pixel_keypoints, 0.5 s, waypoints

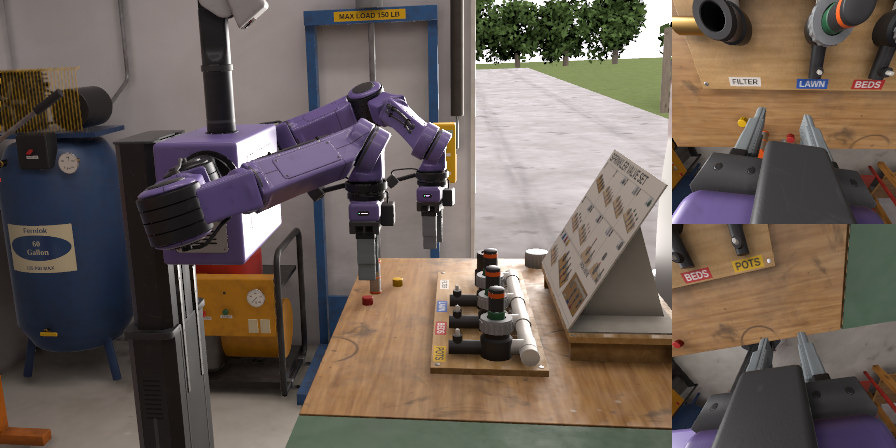R 56 76 1266, 4 97 23, -15 24 -96, 39. L 211 35 1619, 5 97 23, -32 23 -92, 51. Base. Camera 553, -4 -97 -23

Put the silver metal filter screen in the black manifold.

R529462500 L536463552533546553542534551 B500500500
